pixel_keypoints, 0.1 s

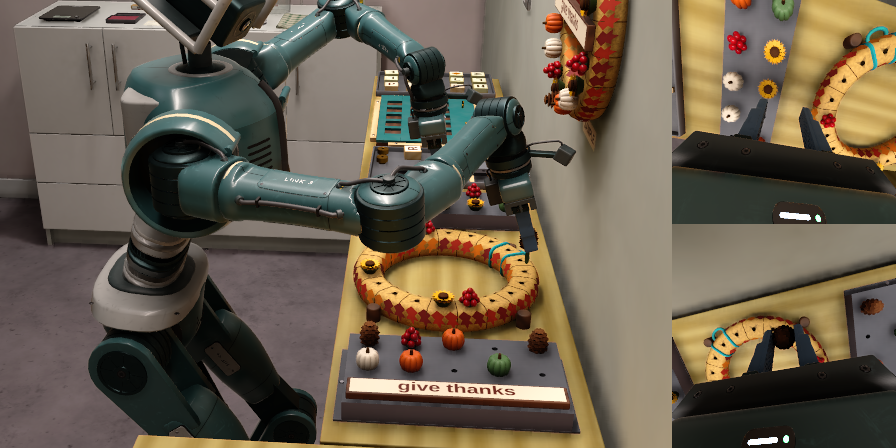R 305 24 1435, 30 87 39, -8 43 -90, 28. L 198 -100 1732, 18 90 40, -8 42 -90, 45. Base. Camera 769, 0 -90 -43

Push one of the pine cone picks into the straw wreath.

R670421520687515511688524528 L597339516607435517606416516 B500500500
